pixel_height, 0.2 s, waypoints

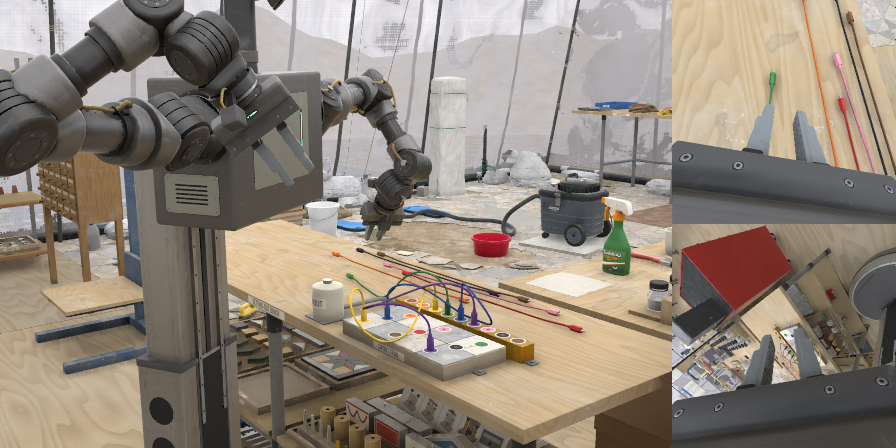R -59 158 1095, 54 80 26, -82 57 -8, 24. L 95 506 2179, -23 76 60, 96 8 26, 24. Base. Camera 659, 0 21 98, 100 2 0

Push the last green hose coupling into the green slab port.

R295168501 L366246112523489503500 B500500500
